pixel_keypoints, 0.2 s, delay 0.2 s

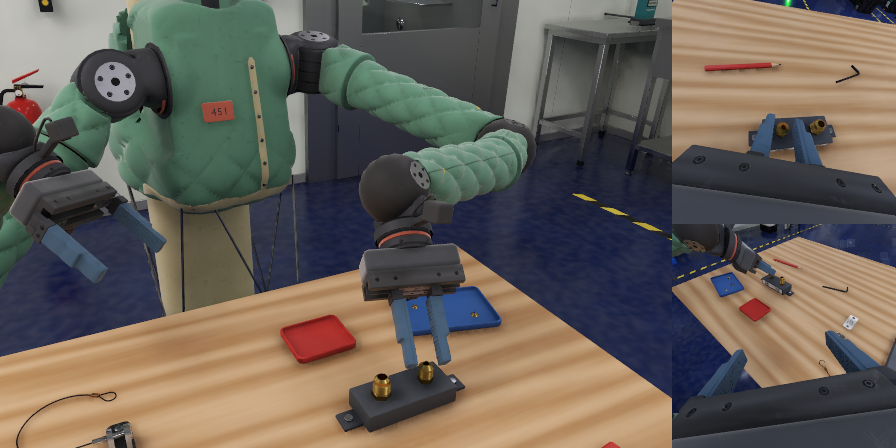R -245 35 680, 77 64 -5, -25 22 -94, 110. L 99 143 635, 13 89 -43, -99 7 -15, 26. Camera 461, 1 -90 -44

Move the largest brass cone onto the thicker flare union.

R216446500321523500256568500 L569543499580694503598691496
